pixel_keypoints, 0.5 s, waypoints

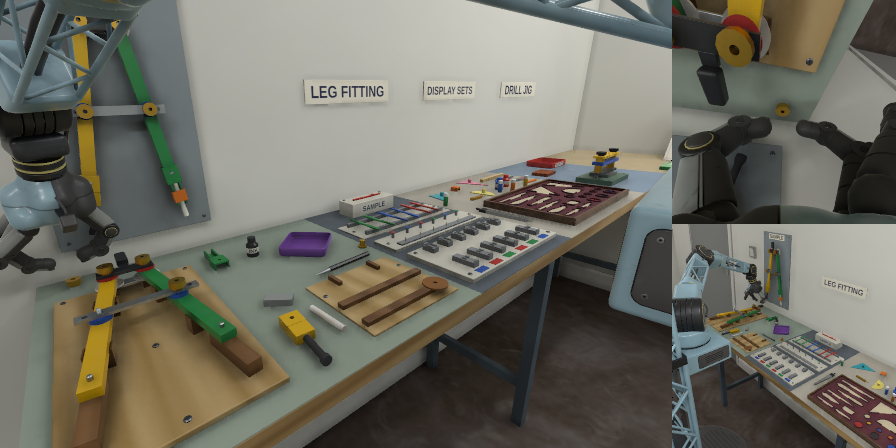R -472 68 609, -21 82 53, -70 25 -66, 29, tips 0 -27 158, 30 125 157, 0 25 160, -30 122 159. Camera 297, -4 -95 -33

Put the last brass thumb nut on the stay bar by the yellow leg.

R225502547253575539224588547t500500500i500499500m500500500r500504497
